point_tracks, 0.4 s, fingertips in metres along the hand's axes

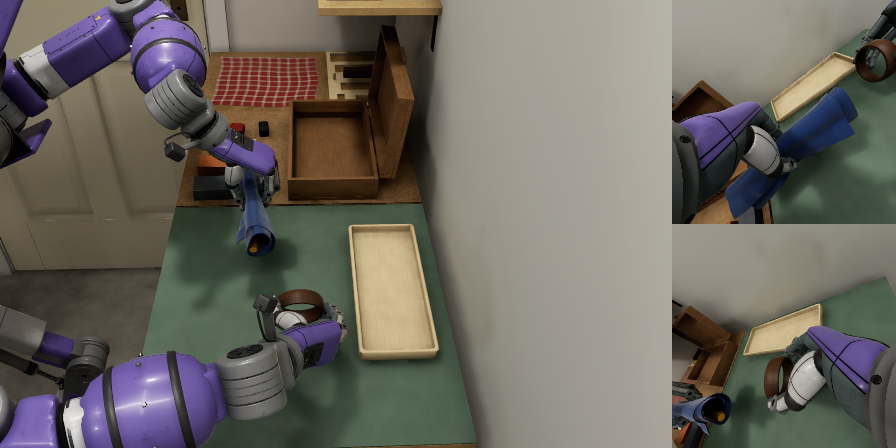R -52 123 915, -30 -30 91, 91 18 36, 65, tips 15 10 125, 21 89 126, 4 91 126, -13 85 122. L -136 -36 1068, -2 73 69, -100 3 -6, 10, tips 17 -29 125, 20 -56 126, 4 -53 125, -13 -50 123. Base. Camera 1634, 2 -75 -66
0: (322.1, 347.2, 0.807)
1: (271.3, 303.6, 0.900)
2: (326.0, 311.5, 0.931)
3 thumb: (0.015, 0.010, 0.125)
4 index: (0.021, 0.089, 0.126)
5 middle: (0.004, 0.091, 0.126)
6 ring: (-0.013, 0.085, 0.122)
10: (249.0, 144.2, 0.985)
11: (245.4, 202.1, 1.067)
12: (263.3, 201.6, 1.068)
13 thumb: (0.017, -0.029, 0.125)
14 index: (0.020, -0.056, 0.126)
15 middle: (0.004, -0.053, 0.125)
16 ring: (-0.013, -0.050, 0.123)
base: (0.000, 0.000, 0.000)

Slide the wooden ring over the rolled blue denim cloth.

0: (310.0, 344.5, 0.808)
1: (269.8, 299.4, 0.906)
2: (315.1, 308.2, 0.929)
3 thumb: (0.015, 0.025, 0.123)
4 index: (0.020, 0.080, 0.126)
5 middle: (0.004, 0.085, 0.125)
10: (248.9, 144.0, 0.985)
11: (248.2, 201.9, 1.067)
12: (260.3, 201.6, 1.068)
13 thumb: (0.017, -0.051, 0.118)
14 index: (0.020, -0.043, 0.121)
15 middle: (0.004, -0.048, 0.123)
16 ring: (-0.012, -0.048, 0.122)
